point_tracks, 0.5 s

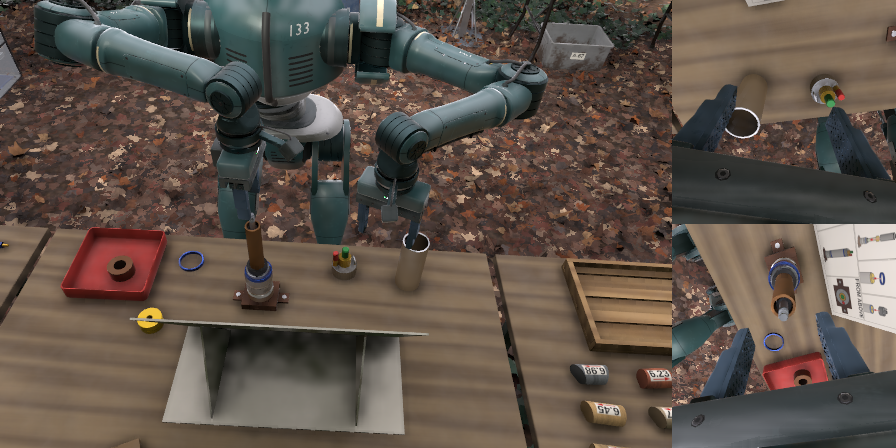R -147 -42 836, -3 68 73, -12 72 -68, 55. L 90 15 884, -3 68 73, -91 -32 25, 78. Base. Camera 1633, 4 -68 -73
0: (240.1, 140.9, 0.748)
1: (253.1, 183.3, 0.862)
2: (242.4, 213.9, 0.811)
10: (393.6, 181.7, 0.796)
11: (360.0, 222.8, 0.897)
12: (411.9, 240.6, 0.872)
base: (0.000, 0.000, 0.000)

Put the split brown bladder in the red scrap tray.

0: (243.6, 166.4, 0.787)
1: (254.8, 206.4, 0.896)
2: (246.2, 232.1, 0.852)
10: (393.5, 181.7, 0.796)
11: (359.9, 222.8, 0.897)
12: (411.9, 240.6, 0.872)
